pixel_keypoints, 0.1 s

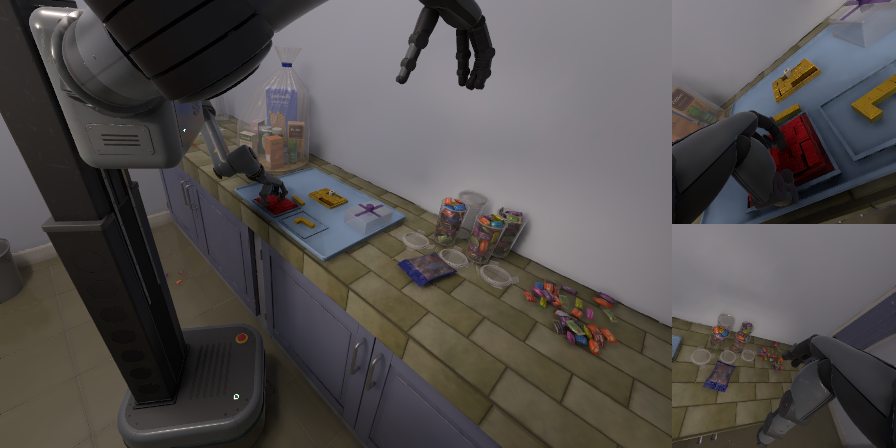R 165 -241 496, -7 84 54, 98 -4 19, 96, tips 17 -11 123, 29 104 124, 6 105 125, -18 105 121. L -234 -78 1129, -10 84 54, -62 38 -69, 17, tips 17 -23 108, 26 -68 109, 6 -45 64, -14 -43 56. Base. Camera 1345, 8 -84 -54

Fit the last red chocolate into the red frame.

R620144500t500500501i500500500m500499500r500500500 L436424502435470506439467497t501495498i499506498m500500500r500500500 B500500500
